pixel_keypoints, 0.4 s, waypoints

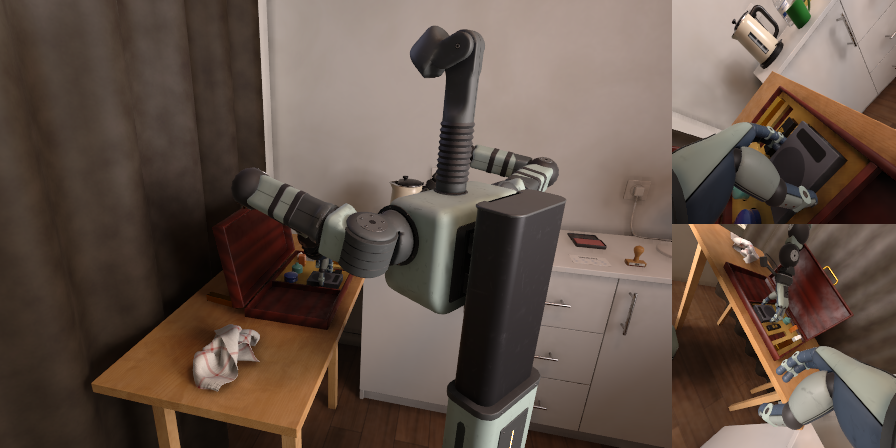R 267 -2 1394, -1 94 33, -100 0 -4, 40, tips 13 13 104, 20 66 105, 5 66 105, -8 34 55. L -35 166 1314, 0 94 35, -25 34 -91, 66, tips 13 -1 105, 20 -79 106, 5 -79 106, -9 -36 47. Base. Camera 637, 1 -94 -34

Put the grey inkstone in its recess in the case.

R582445500589497500568497500t500500500i500500500m500500500r500500500 L487525500484588497492568503t500503500i500498500m500497500r500501504 B500500500
